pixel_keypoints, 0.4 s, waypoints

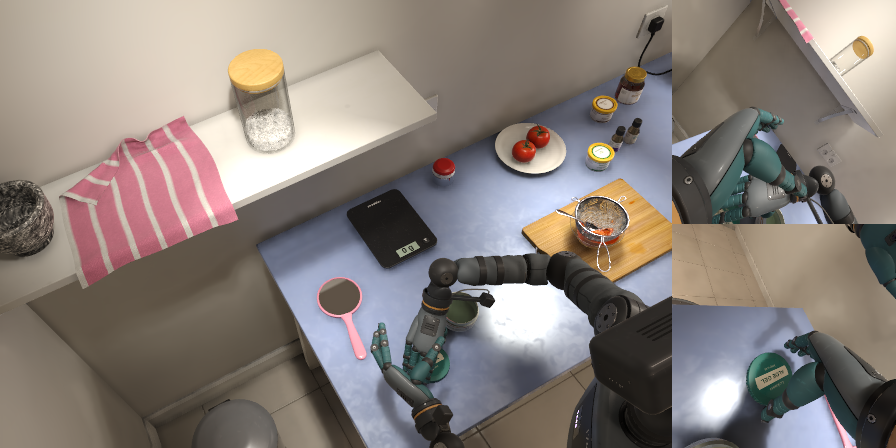R 216 301 1381, 7 59 81, -37 77 -53, 96, tips 15 -12 123, 21 106 124, 4 106 125, -13 107 122, -28 104 102. L 146 219 1186, 26 -79 55, 96 17 -21, 96, tips 15 12 123, 21 -106 124, 4 -106 125, -13 -107 122, -28 -104 102. Camera 1351, -7 -59 -81

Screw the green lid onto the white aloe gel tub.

R596671520
